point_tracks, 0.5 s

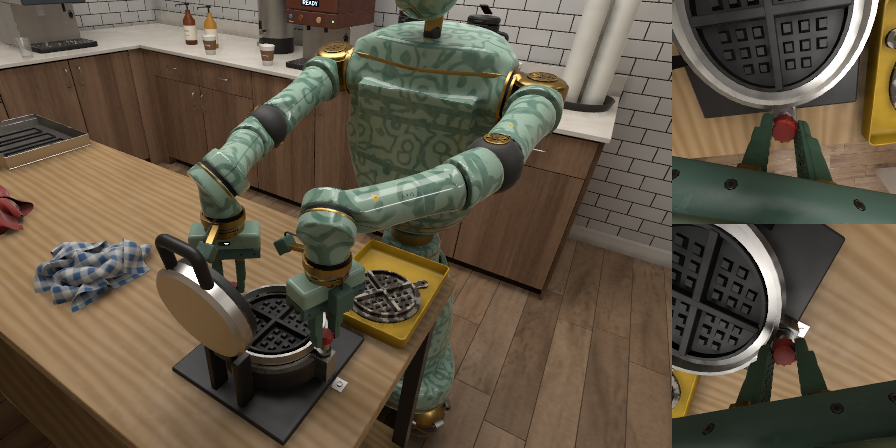R -186 109 750, -4 85 53, -99 4 -14, 23. L -17 173 666, -4 85 52, 79 -29 53, 23. Base. Camera 604, 4 -85 -53
0: (223.7, 227.4, 0.687)
1: (242.7, 283.6, 0.753)
2: (217.6, 284.9, 0.747)
10: (325.9, 272.3, 0.603)
11: (335.0, 326.9, 0.677)
12: (312.9, 338.8, 0.654)
base: (0.000, 0.000, 0.000)

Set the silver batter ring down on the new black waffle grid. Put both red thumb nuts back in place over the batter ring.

0: (223.9, 229.4, 0.689)
1: (232.9, 289.0, 0.746)
2: (228.5, 282.5, 0.760)
10: (325.9, 271.8, 0.605)
11: (329.5, 334.5, 0.664)
12: (318.2, 330.1, 0.671)
